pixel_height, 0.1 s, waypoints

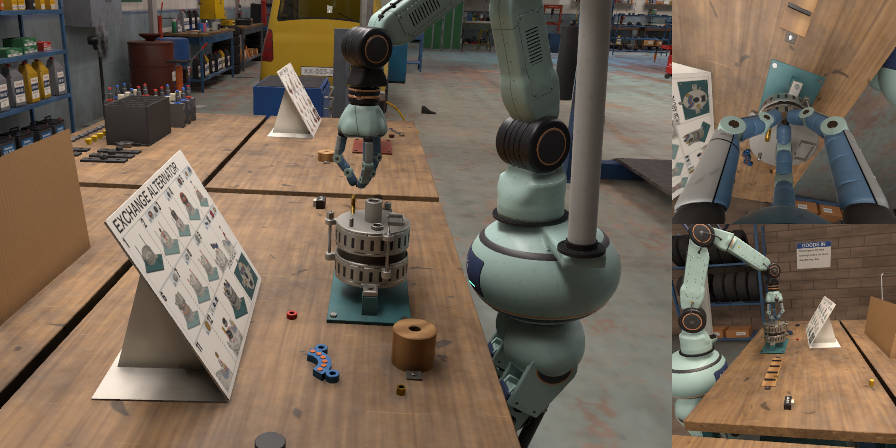R 56 329 1230, -1 100 1, 97 1 -25, 8, tips 0 -12 146, 11 6 146, -10 5 146. Base. Camera 536, 1 32 95, 100 -3 0

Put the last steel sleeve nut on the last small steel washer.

R361176220499488499492t500511494i486491491m514492491 B500500500
